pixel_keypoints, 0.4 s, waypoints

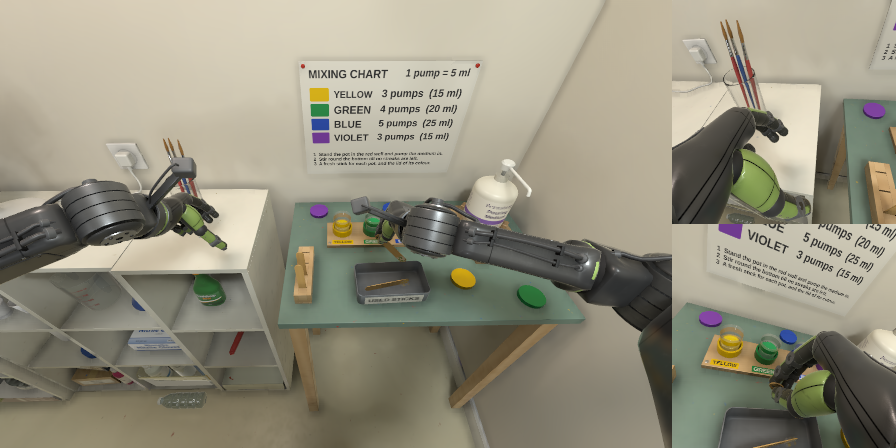R 102 28 598, -23 53 81, 28 -76 58, 0, tips 15 41 124, 24 52 125, 7 53 125, -10 43 56, -22 42 51. L -245 11 550, 40 49 78, 51 59 -63, 80, tips 15 1 124, 24 -94 125, 6 -94 125, -10 -40 66, -21 -39 60. Base. Head 0 43. Camera 578, 0 -73 -68

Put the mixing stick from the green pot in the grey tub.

R546510538540562529541550529t501513495i498493497m499495497r500500500l501500500 L326457500385531496374485503t500500500i500500500m500500500r500500500l500500499 B500500500
